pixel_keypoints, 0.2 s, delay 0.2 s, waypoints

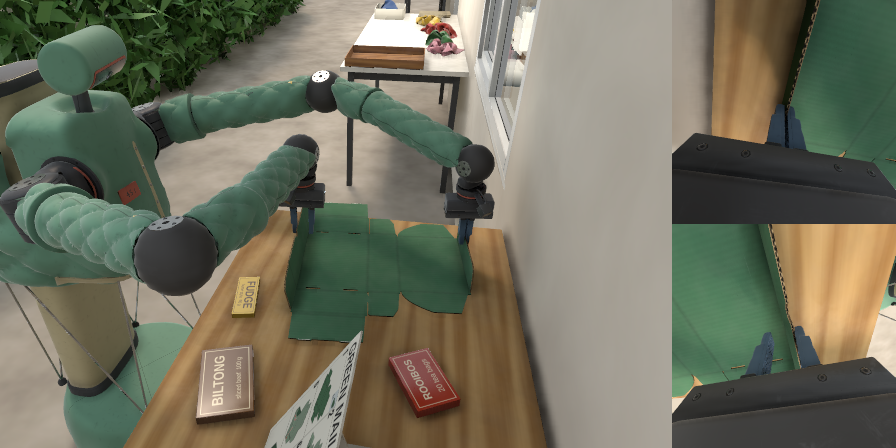R -84 10 1264, -1 85 53, -100 -4 6, 30. L 323 37 1244, 2 85 53, -100 -2 7, 2. Base. Camera 753, 0 -85 -53

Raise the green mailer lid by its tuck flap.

R472442498482505499466503498 L632460501623522501627523502 B500500500
